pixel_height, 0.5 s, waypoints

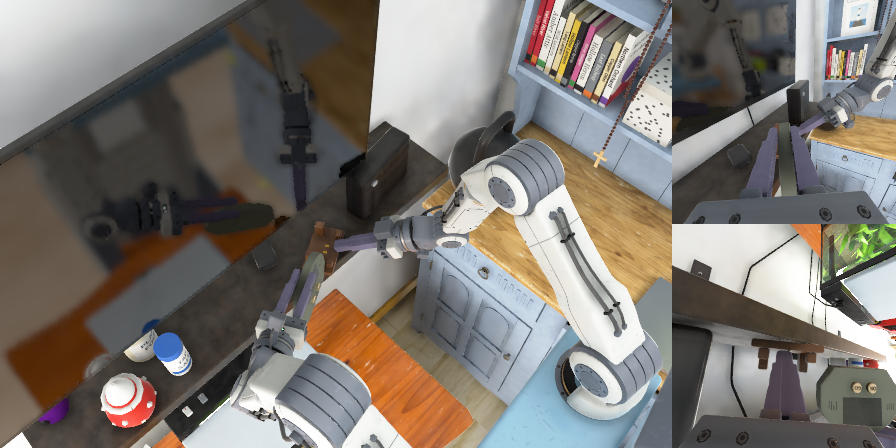R -36 1130 681, -88 45 13, -15 0 -99, 0. L -103 1024 548, 27 17 95, 96 0 -28, 18. Camera 1156, -3 84 54, 100 4 0

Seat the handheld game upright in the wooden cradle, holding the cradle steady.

R340245023 L302277133500500501482
